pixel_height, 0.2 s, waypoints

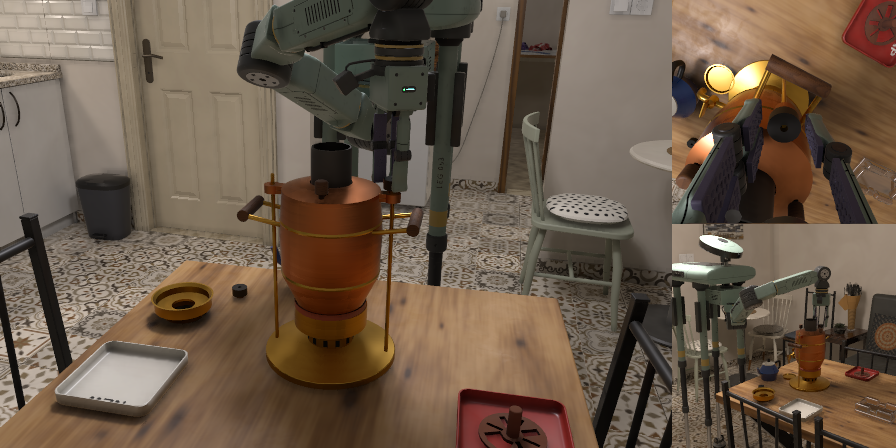R 82 225 796, 0 100 0, 24 0 -97, 37. Base. Camera 522, 0 35 94, 100 -1 0

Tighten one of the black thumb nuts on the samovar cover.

R393172297500439500500 B500500500
